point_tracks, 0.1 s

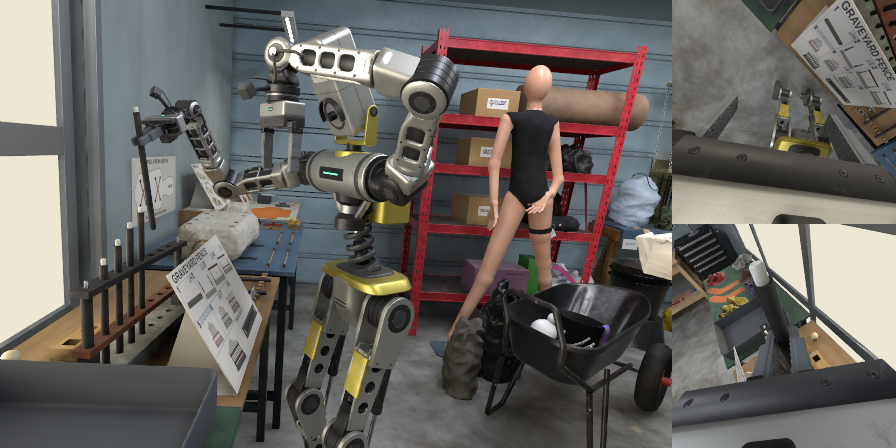R -505 -215 1081, -33 57 -75, -93 -7 36, 15. L -115 -120 849, -7 98 17, -55 -18 82, 110. Base. Camera 541, 7 -98 -17
0: (168.4, 121.3, 1.171)
1: (144.4, 139.5, 1.075)
2: (134.1, 139.5, 1.088)
10: (281.1, 102.5, 0.829)
11: (265.1, 161.7, 0.902)
12: (293.3, 165.9, 0.796)
base: (0.000, 0.000, 0.000)

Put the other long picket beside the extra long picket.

0: (173.6, 128.5, 1.152)
1: (147.6, 144.2, 1.052)
2: (141.1, 143.8, 1.058)
10: (281.2, 102.5, 0.829)
11: (265.1, 161.6, 0.902)
12: (293.3, 165.9, 0.796)
